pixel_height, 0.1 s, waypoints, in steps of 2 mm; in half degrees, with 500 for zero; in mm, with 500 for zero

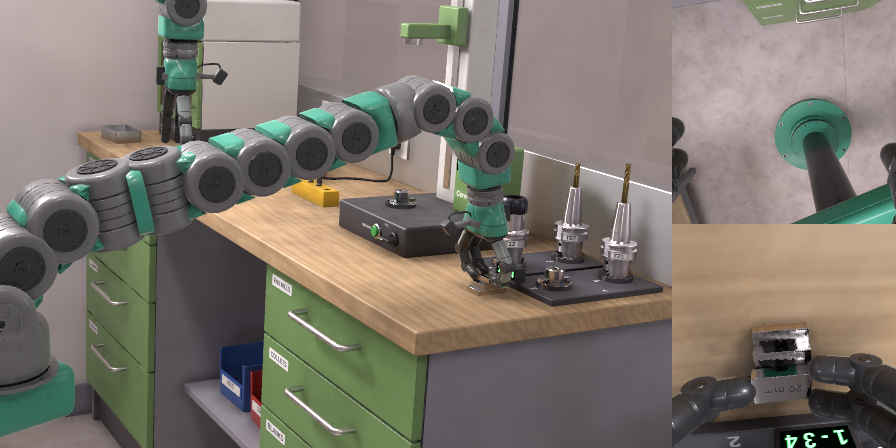R 290 541 1845, 13 98 12, -47 -5 88, 30, tips 0 -25 128, 12 22 130, -12 22 130. L -257 346 1941, 0 100 0, 30 0 -95, 126, tips 0 75 145, 12 -74 147, -12 -74 147. Camera 1460, 1 24 97, 100 -5 0

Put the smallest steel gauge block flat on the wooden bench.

R486277463500498500484t500507499i500494498m500495499
